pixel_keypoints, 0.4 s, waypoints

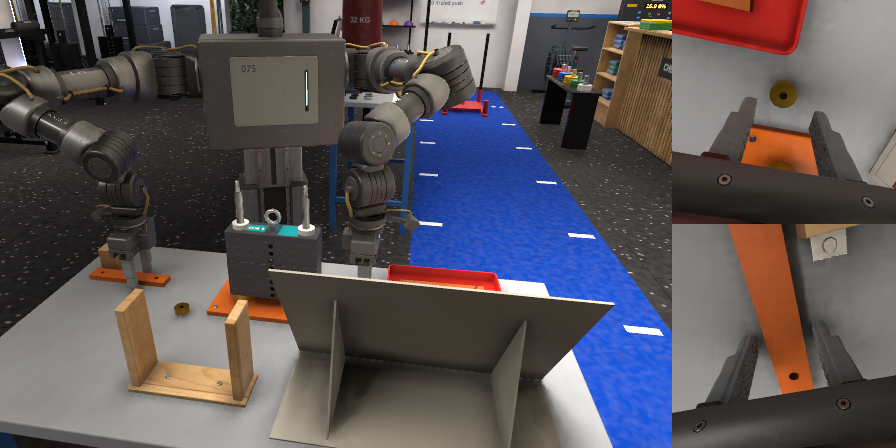R -437 114 1064, -1 90 44, 16 -43 89, 51. L 57 117 960, -1 90 44, -18 43 -89, 49. Base. Camera 591, 1 -90 -44

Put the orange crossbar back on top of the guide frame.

R295504501302579522307572480 L530506500 B500500500
